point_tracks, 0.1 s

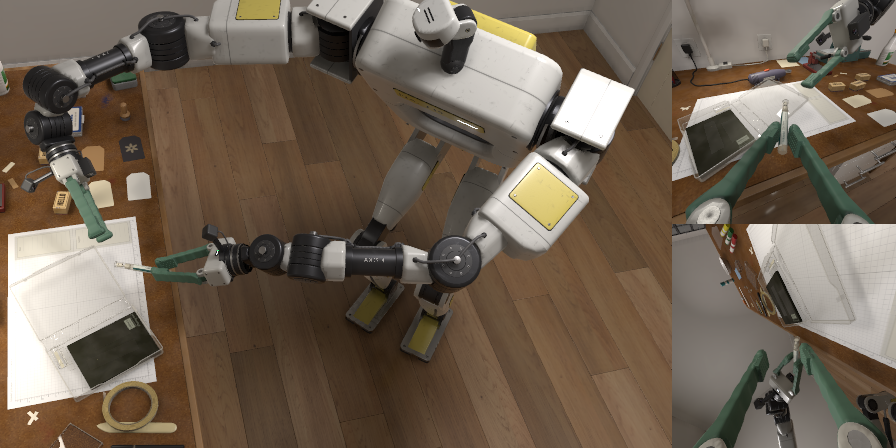R -488 16 1550, 45 89 -10, -6 14 99, 50. L -363 94 1562, -95 13 29, 14 -65 75, 11. Camera 1386, 9 -63 -77
0: (73.5, 179.3, 1.561)
1: (93.8, 228.4, 1.515)
2: (102.2, 232.7, 1.584)
10: (212.1, 261.7, 1.527)
11: (162.3, 263.0, 1.573)
12: (157.6, 273.5, 1.550)

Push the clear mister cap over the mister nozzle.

0: (68.6, 168.4, 1.564)
1: (88.9, 217.1, 1.519)
2: (97.5, 221.8, 1.588)
10: (210.3, 263.2, 1.545)
11: (162.3, 264.4, 1.594)
12: (159.1, 271.6, 1.581)
